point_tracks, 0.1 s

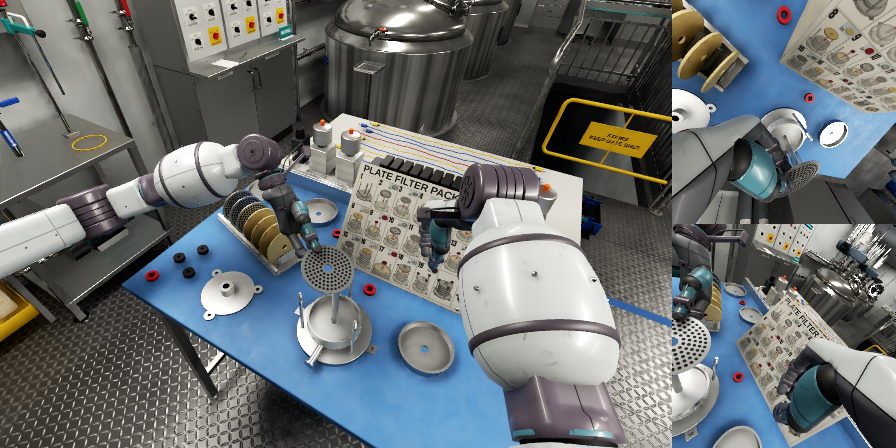R 200 64 702, -2 80 60, -2 -60 80, 14, tips 22 40 153, 30 75 155, 6 76 154. L -46 55 744, 52 66 -55, 6 -66 -75, 0, tips 21 -48 153, 29 -67 154, 6 -66 154. Base. Camera 773, 2 -73 -68
0: (442.9, 206.2, 0.630)
1: (432.9, 259.5, 0.689)
2: (428.8, 248.4, 0.716)
3: (0.022, 0.040, 0.153)
4: (0.030, 0.075, 0.155)
5: (0.006, 0.076, 0.154)
10: (289.9, 212.9, 0.809)
11: (314.0, 245.0, 0.736)
12: (313.9, 250.5, 0.751)
13: (0.021, -0.048, 0.153)
14: (0.029, -0.067, 0.154)
15: (0.006, -0.066, 0.154)
base: (0.000, 0.000, 0.000)

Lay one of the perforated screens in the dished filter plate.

0: (443.0, 206.3, 0.630)
1: (433.0, 259.6, 0.689)
2: (428.8, 248.4, 0.716)
4: (0.030, 0.076, 0.155)
10: (298.1, 226.1, 0.818)
11: (321.9, 256.3, 0.737)
12: (321.9, 262.2, 0.751)
13: (0.021, -0.066, 0.147)
14: (0.029, -0.058, 0.150)
15: (0.006, -0.059, 0.151)
